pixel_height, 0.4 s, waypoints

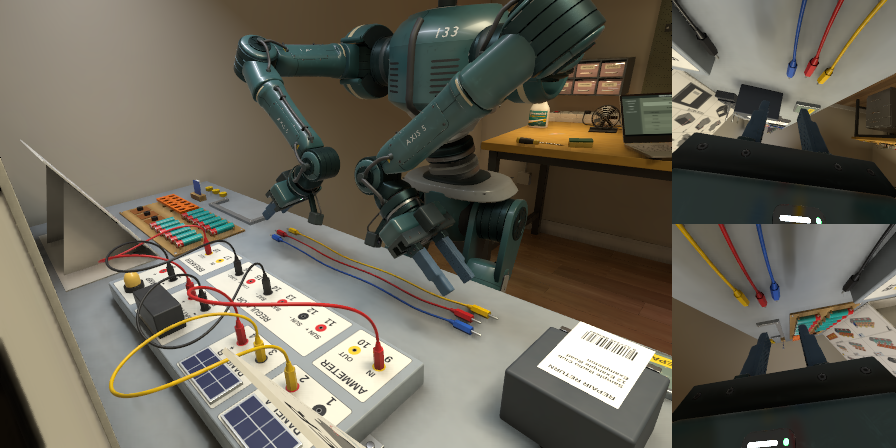R -164 316 851, -58 63 52, -67 0 -74, 40. L 156 314 501, 48 65 -59, 78 0 63, 40. Base. Camera 397, -3 39 92, 100 7 0

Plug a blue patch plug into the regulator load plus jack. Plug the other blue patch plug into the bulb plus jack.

R278219058500500500500 L456294058499501500500
